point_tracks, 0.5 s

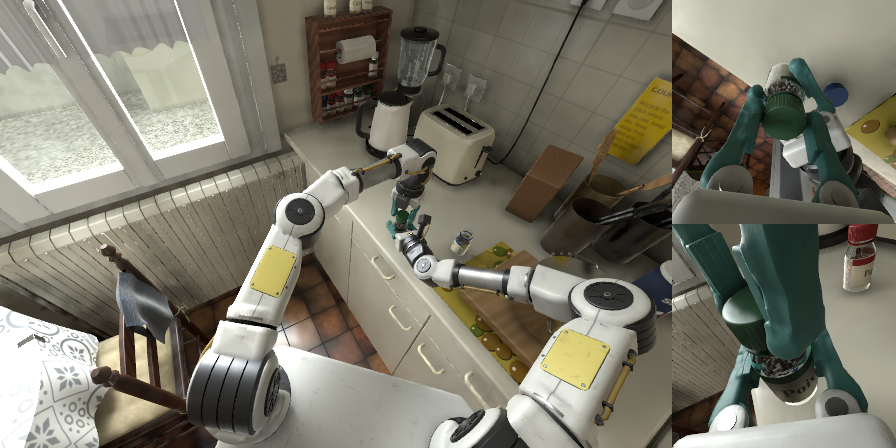R 186 1 820, -22 -59 78, 97 -18 14, 37. L 187 -27 772, 1 65 76, 81 44 -38, 34. Camera 693, 0 -65 -76
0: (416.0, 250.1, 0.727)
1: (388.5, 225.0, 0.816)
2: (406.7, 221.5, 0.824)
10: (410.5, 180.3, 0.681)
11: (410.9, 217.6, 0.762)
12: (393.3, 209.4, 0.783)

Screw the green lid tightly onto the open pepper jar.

0: (416.8, 250.1, 0.727)
1: (390.1, 225.0, 0.816)
2: (405.4, 221.8, 0.824)
10: (410.6, 180.2, 0.682)
11: (414.2, 219.1, 0.758)
12: (390.3, 207.8, 0.787)
